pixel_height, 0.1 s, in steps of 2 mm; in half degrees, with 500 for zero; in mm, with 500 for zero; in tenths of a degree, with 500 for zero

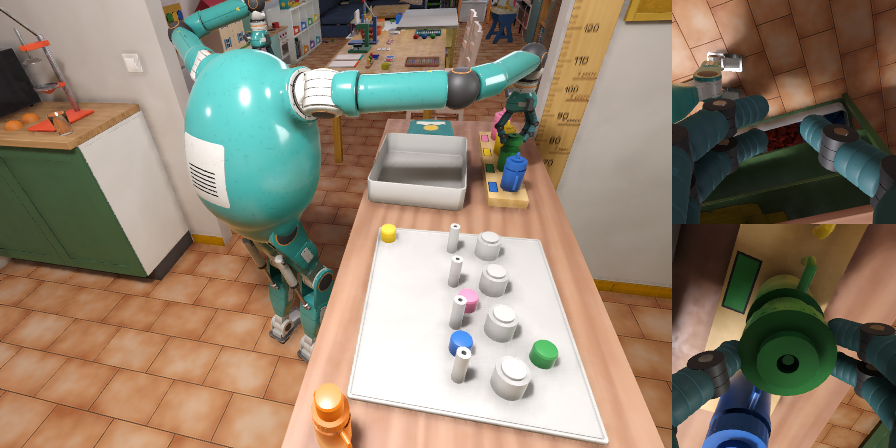R 519 509 1061, 2 100 1, 98 -2 20, 47, tips 0 -31 144, 12 32 146, -12 33 146. L -301 378 1509, -1 100 -1, 56 1 83, 19, tips 0 19 145, 12 -17 147, -12 -17 147. Base. Camera 1475, -4 61 79, 100 6 0

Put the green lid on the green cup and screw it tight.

R512138480500500500485t500537483i500468490m500467489 L265070549500500500499t500500500i500500500m500501500 B500500500
